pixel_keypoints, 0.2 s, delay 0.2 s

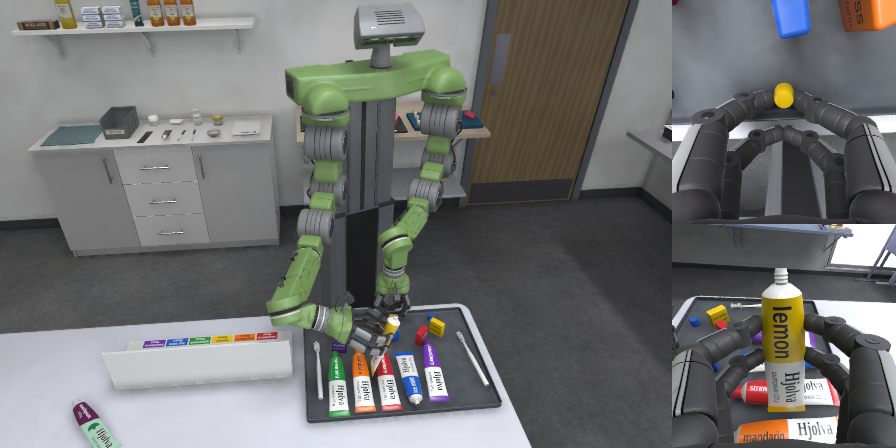R 120 269 1142, 95 27 17, 3 45 -89, 31, tips 18 -24 145, 18 23 145, -18 26 146, -18 -26 146. L 164 260 1397, 2 84 55, -100 2 1, 12, tips 18 13 146, 18 -14 146, -18 -5 143, -18 5 143. Base. Camera 1005, -1 -84 -55

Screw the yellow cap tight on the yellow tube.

R503642493548654490549669502t500508497i500486496m500483495r500518494 L556578495550625495557625495t500483493i500524488m500517491r500483491 B500500500
